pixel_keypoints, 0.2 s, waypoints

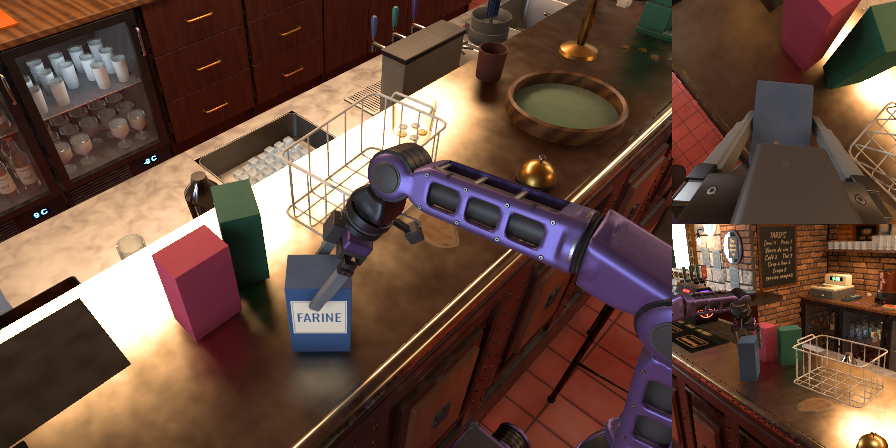R -28 88 843, -46 63 63, 1 -70 71, 80. Camera 797, -1 -71 -70

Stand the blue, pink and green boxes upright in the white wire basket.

R516517508478626507480552507
